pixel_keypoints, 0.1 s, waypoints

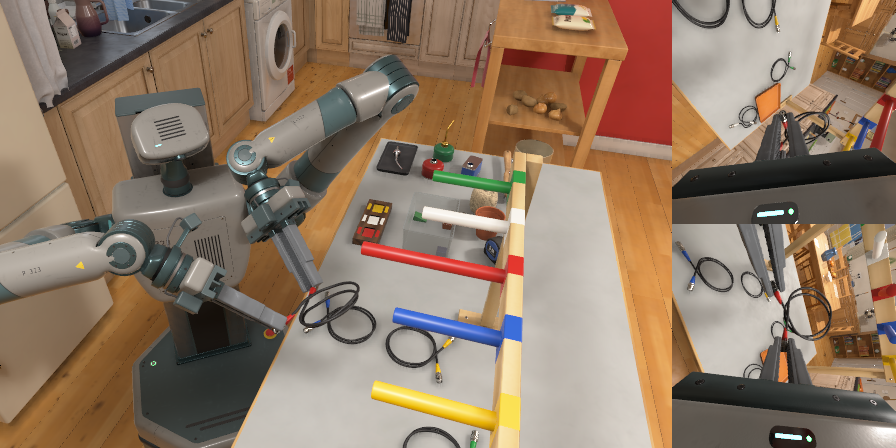R -99 161 839, 82 49 29, 43 -22 -87, 12. L -46 104 917, 47 85 -21, 72 -52 -47, 12. Camera 907, 1 -78 -62

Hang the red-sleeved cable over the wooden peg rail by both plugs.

R363548462436591428437586439 L439457465478526440472537435
